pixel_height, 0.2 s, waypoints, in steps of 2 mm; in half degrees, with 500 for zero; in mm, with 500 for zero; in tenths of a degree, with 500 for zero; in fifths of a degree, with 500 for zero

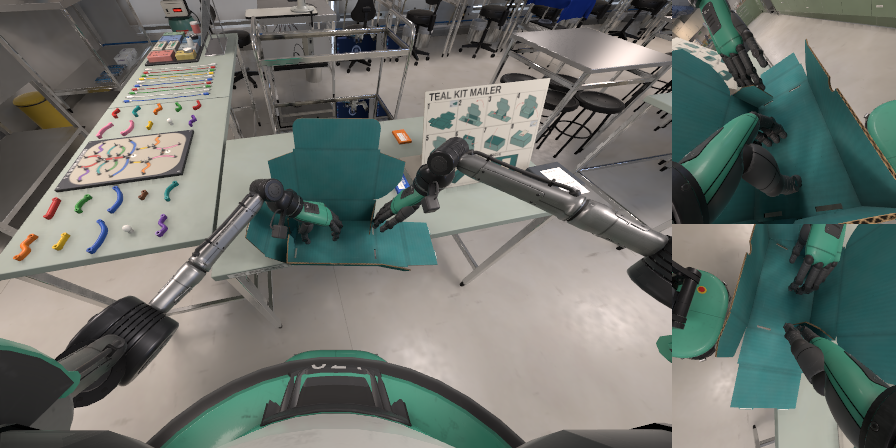R 200 485 334, 43 89 -18, -81 46 36, 29, tips 55 104 74, 28 142 97, 3 152 103, -18 145 97, -40 123 86. L -43 546 344, 2 100 -4, -98 1 -19, 62, tips 15 -8 124, 21 -85 125, 4 -85 125, -13 -86 122, -28 -88 109. Base. Head 0 50. Camera 1343, 0 81 59, 100 0 0

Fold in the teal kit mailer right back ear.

R399230428500515500501t500500500i499501499m501500499r499500500l500501498 L320238398499500501501t500500500i500500500m500499501r500500500l500500500 B500500500
